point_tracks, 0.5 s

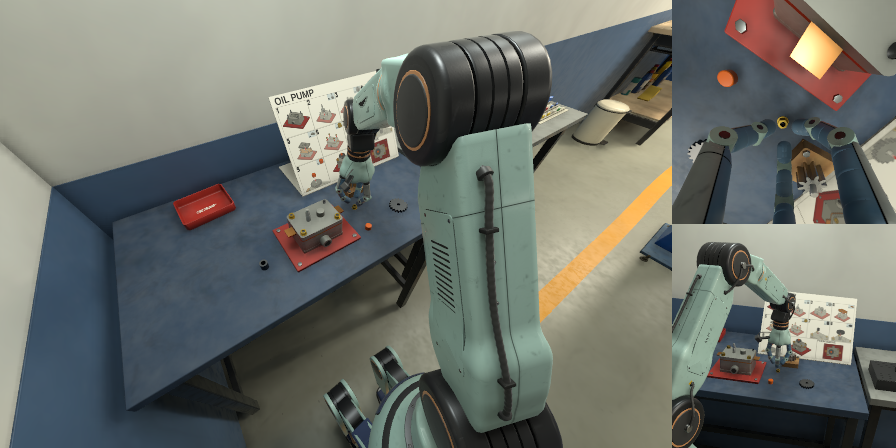R 56 -77 740, -1 65 76, -60 -61 51, 22, tips 0 -19 146, 17 9 147, -16 10 146. Camera 554, 0 -65 -76
0: (356.6, 164.3, 0.649)
1: (358.1, 201.3, 0.729)
2: (349.2, 193.5, 0.751)
3: (0.000, -0.019, 0.146)
4: (0.017, 0.009, 0.147)
5: (-0.016, 0.010, 0.146)

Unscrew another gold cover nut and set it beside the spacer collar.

0: (345.6, 139.3, 0.549)
1: (342.2, 185.9, 0.628)
2: (345.5, 175.4, 0.655)
4: (0.016, 0.009, 0.147)
5: (-0.015, 0.009, 0.146)
